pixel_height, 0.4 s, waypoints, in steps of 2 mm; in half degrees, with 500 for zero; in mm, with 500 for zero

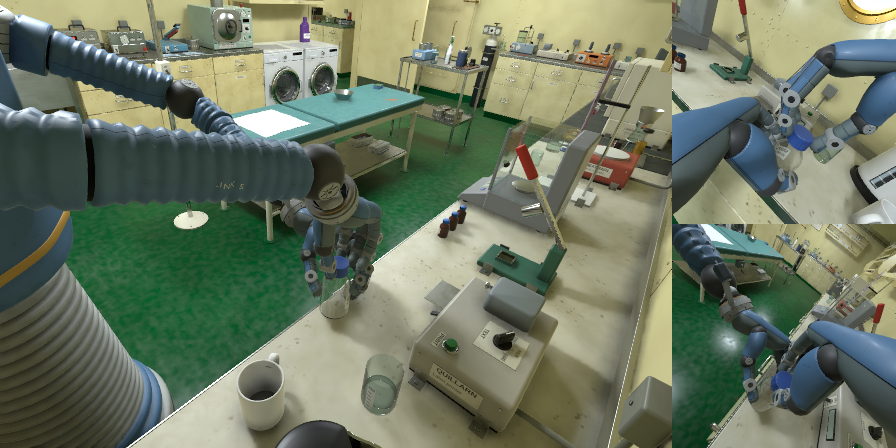R 38 511 611, 0 100 -1, 51 1 86, 37, tips 26 43 198, 38 107 200, 7 105 198, -22 102 194. L 38 591 615, 6 48 -88, -100 -1 -8, 61, tips 27 -31 198, 37 -117 199, 8 -118 199, -22 -113 194. Camera 1541, 4 56 83, 100 -6 0

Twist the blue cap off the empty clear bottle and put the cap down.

R337259517501492500485t501515497i499488497m500498499r500500500 L335287474499502499485t500474495i500515497m499509498r501503499
